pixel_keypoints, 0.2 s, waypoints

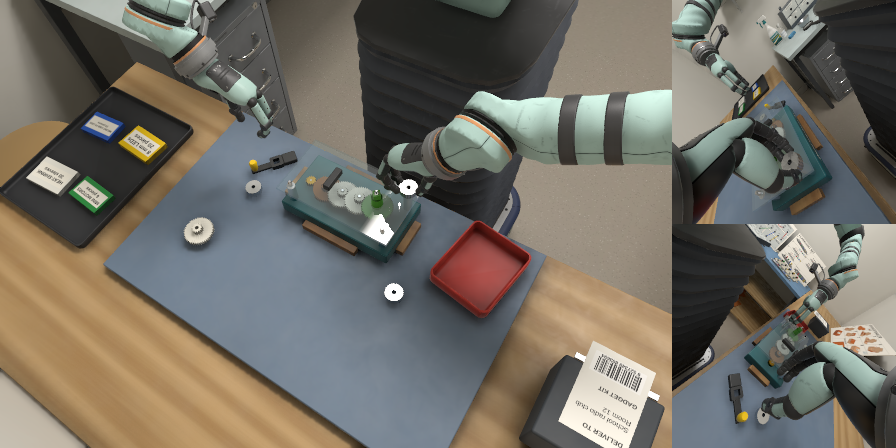R -132 -160 800, 10 49 86, 83 44 -35, 35, tips 13 16 105, 18 63 106, 3 63 106. L 108 -56 757, 12 50 86, 90 32 -30, 20, tips 12 -23 104, 19 -56 106, 3 -55 105. Base. Camera 1558, -10 -49 -86

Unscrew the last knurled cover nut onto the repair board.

R394260499403338499428356501t500499500i500500500m500500500 L573365501580443508563444496t503484496i499513496m501504499 B500500500
